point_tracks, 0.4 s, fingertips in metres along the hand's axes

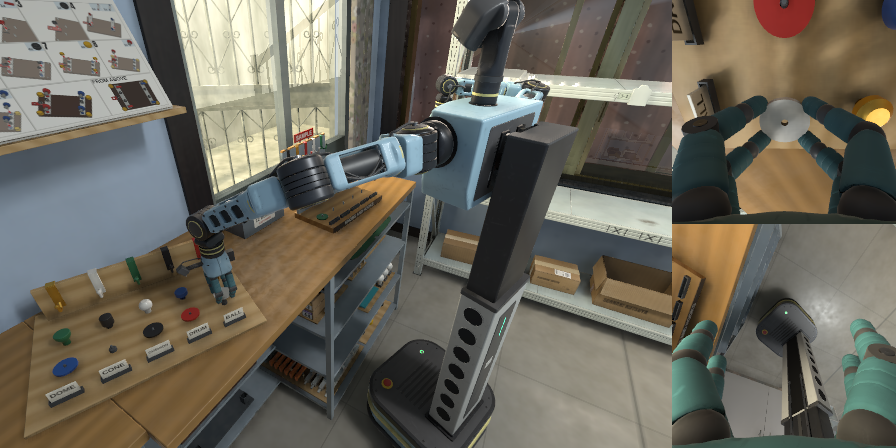R 402 -317 1307, 0 86 52, 100 2 -3, 112, tips 19 -66 131, 19 66 131, -19 66 131, -19 -66 131. L -311 186 899, 0 86 52, -58 -42 70, 28, tips 18 23 130, 19 -22 131, -19 -20 131, -19 22 131. Base. Camera 676, 0 -86 -52
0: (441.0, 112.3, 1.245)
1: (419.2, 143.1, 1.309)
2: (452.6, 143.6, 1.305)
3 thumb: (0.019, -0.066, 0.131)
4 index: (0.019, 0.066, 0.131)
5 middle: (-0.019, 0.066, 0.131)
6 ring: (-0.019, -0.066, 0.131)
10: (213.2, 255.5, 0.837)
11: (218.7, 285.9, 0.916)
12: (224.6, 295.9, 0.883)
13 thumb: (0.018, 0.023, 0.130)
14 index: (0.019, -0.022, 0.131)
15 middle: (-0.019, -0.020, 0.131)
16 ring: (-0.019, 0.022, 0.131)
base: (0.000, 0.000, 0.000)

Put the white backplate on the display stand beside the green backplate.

0: (441.2, 112.3, 1.244)
1: (419.4, 143.1, 1.308)
2: (452.8, 143.6, 1.304)
10: (236.5, 224.8, 0.874)
11: (240.5, 257.9, 0.947)
12: (245.4, 263.6, 0.925)
13 thumb: (0.018, 0.015, 0.128)
14 index: (0.019, -0.009, 0.127)
15 middle: (-0.019, -0.008, 0.127)
16 ring: (-0.019, 0.010, 0.127)
